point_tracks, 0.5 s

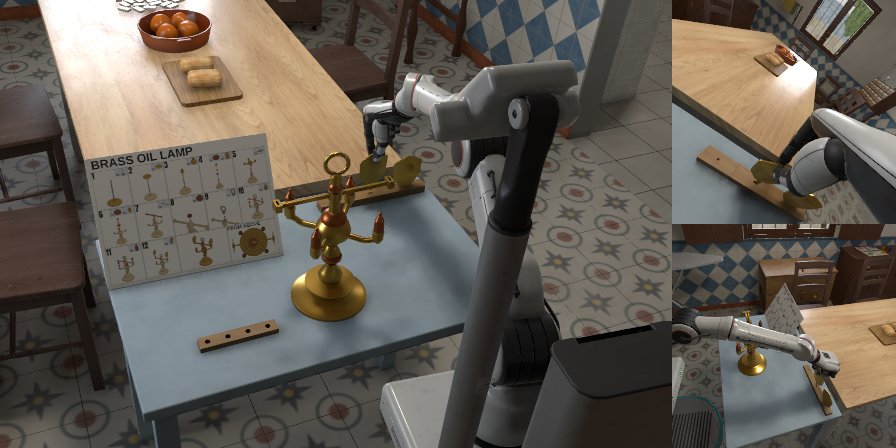R 100 -184 1995, -7 75 65, -39 -62 68, 0, tips 21 54 176, 24 72 178, 9 62 99, -14 57 89, -30 57 79. Camera 1975, 5 -79 -62
0: (378.2, 113.7, 1.917)
1: (374.8, 154.8, 1.988)
2: (371.5, 150.6, 2.002)
3: (0.021, 0.054, 0.176)
4: (0.024, 0.072, 0.178)
5: (0.009, 0.062, 0.099)
6: (-0.014, 0.057, 0.089)
7: (-0.030, 0.057, 0.079)

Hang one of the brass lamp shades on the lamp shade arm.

0: (378.7, 108.3, 1.909)
1: (375.4, 150.1, 1.979)
2: (372.0, 145.8, 1.993)
3: (0.023, 0.071, 0.170)
4: (0.027, 0.056, 0.171)
5: (0.009, 0.062, 0.091)
6: (-0.014, 0.059, 0.081)
7: (-0.030, 0.059, 0.073)
